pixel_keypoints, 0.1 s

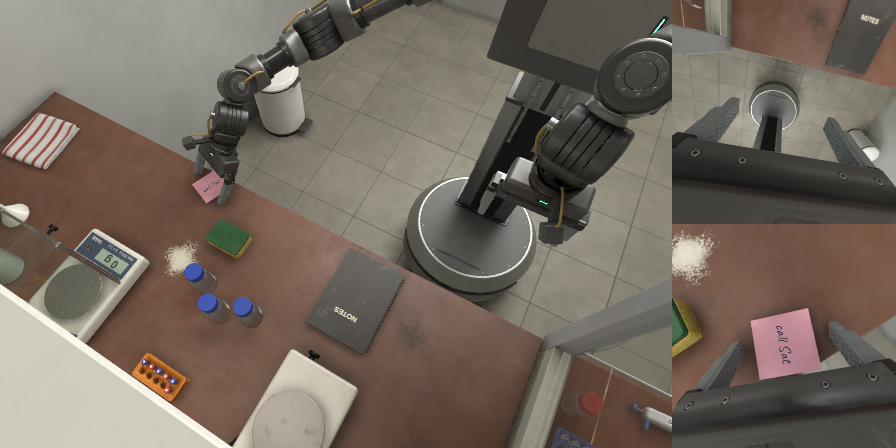R -337 -106 1104, -41 69 60, -63 -69 36, 110. L 298 -4 669, 4 43 90, -87 -43 25, 110. Camera 952, -4 -43 -90

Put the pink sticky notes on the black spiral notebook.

R385386500387464500362416500 L713438500
